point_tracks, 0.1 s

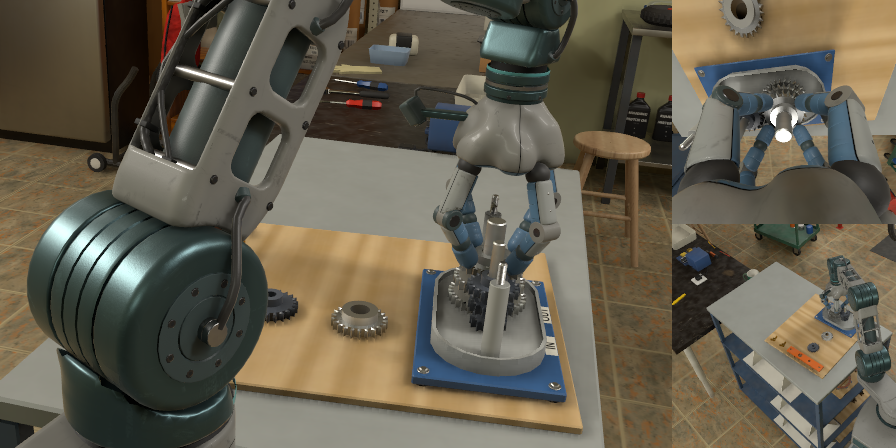R 163 24 841, -5 92 39, 86 -16 48, 46, tips 0 -33 156, 32 0 156, 0 32 156, -32 0 156. Base. Camera 436, 5 -92 -39
0: (508.1, 134.8, 0.795)
1: (468.1, 251.9, 0.825)
2: (516.9, 241.1, 0.857)
3: (0.000, -0.033, 0.156)
4: (0.032, 0.000, 0.156)
5: (0.000, 0.032, 0.156)
6: (-0.032, 0.000, 0.156)
base: (0.000, 0.000, 0.000)

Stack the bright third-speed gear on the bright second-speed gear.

0: (508.1, 134.8, 0.795)
1: (473.7, 250.7, 0.829)
2: (511.7, 242.3, 0.853)
3: (0.000, -0.016, 0.148)
4: (0.005, 0.000, 0.142)
5: (0.000, 0.005, 0.142)
6: (-0.005, 0.000, 0.142)
